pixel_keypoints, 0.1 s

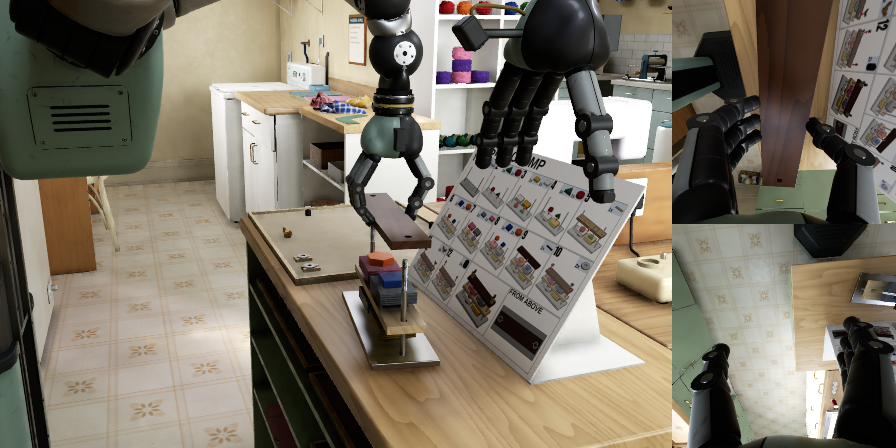R 192 -53 597, 0 96 28, -30 -27 91, 126, tips 0 -75 145, 23 74 147, 0 74 147, -23 74 147. L 80 -21 999, -2 96 29, 99 -2 15, 51, tips 0 35 145, 23 -34 146, 0 -34 147, -23 -33 146. Base. Camera 461, 0 -96 -28

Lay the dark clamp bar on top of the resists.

R721207501t500500500i500500500m500500500r500500500 L555371502569488501534488503t500481496i500510498m500510498r500511498 B500500500
